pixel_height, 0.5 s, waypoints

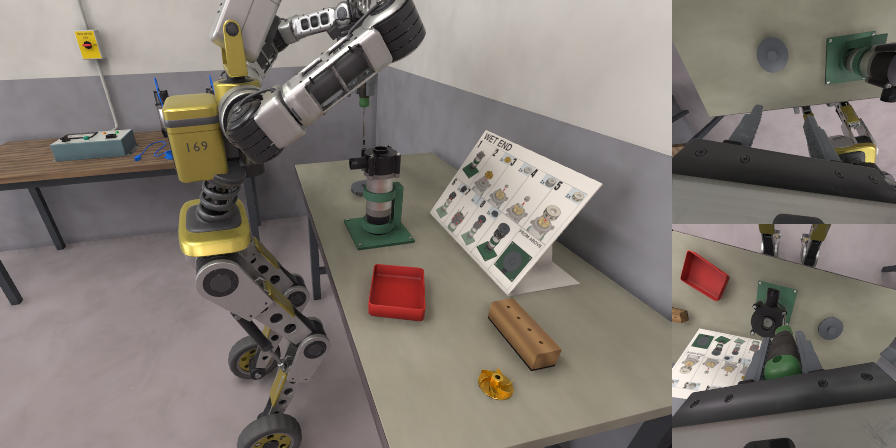R 69 159 975, 0 100 -1, -61 0 79, 33. L 36 197 1195, 0 100 -1, -14 -1 -99, 58. Base. Camera 565, -1 49 87, 100 2 0

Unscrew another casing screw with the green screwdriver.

R364088406501629499490 L348090368 B500500500
